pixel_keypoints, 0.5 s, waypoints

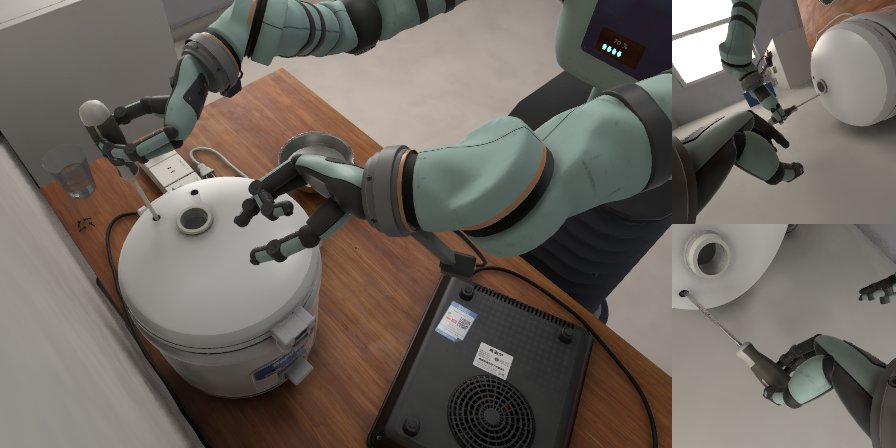R -235 -92 539, -96 27 -3, 25 82 -52, 23, tips 14 20 105, 20 56 106, 5 55 105. L -68 8 430, -81 56 16, 41 74 -54, 15, tips 13 -20 104, 13 -59 105, 5 -37 62. Camera 778, 1 -59 -80

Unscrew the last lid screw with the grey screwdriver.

R346435383273365475254394495t502517495i499490497m500494498 L535391499424538502412497496t500500500i500500500m500500500
